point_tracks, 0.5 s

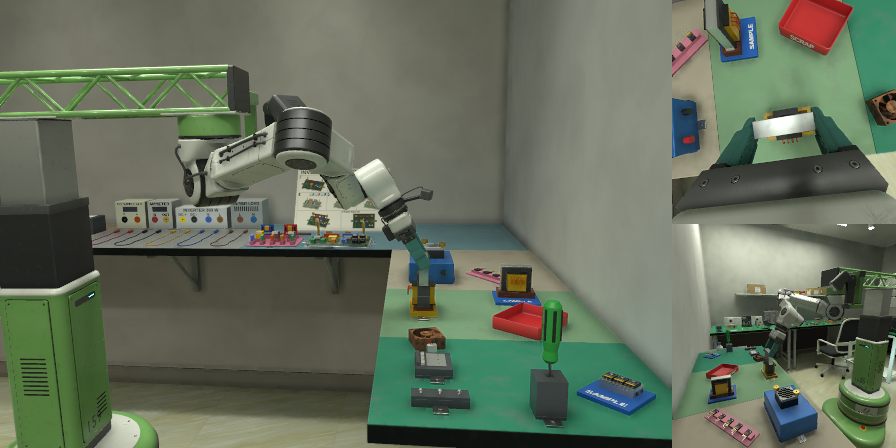R 207 84 1288, 52 85 8, -13 17 -98, 73. Base. Camera 1275, -2 -99 -16
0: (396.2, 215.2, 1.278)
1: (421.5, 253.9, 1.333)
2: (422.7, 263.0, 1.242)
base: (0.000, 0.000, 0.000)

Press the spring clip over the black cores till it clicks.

0: (396.1, 233.4, 1.286)
1: (421.6, 271.4, 1.336)
2: (422.7, 280.6, 1.254)
